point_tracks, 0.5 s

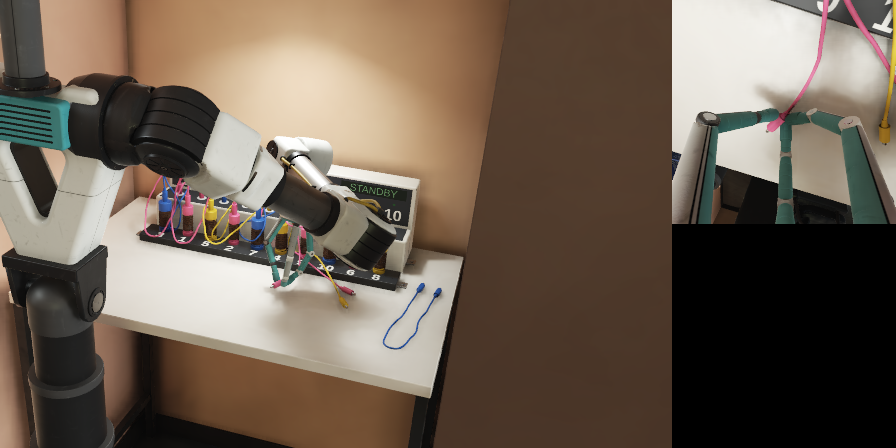R -120 129 1646, -23 95 22, 87 30 -40, 6, tips 0 -14 198, 4 5 196, -5 6 197. Base. Camera 864, 8 -90 -43
0: (293.4, 230.0, 1.620)
1: (277.2, 278.6, 1.651)
2: (286.7, 282.3, 1.641)
3: (0.000, -0.014, 0.198)
4: (0.004, 0.005, 0.196)
5: (-0.005, 0.006, 0.197)
base: (0.000, 0.000, 0.000)

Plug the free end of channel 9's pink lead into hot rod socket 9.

0: (291.5, 221.5, 1.596)
1: (276.8, 268.5, 1.643)
2: (288.8, 273.4, 1.630)
3: (0.000, 0.005, 0.191)
4: (-0.012, -0.008, 0.188)
5: (0.016, -0.009, 0.187)
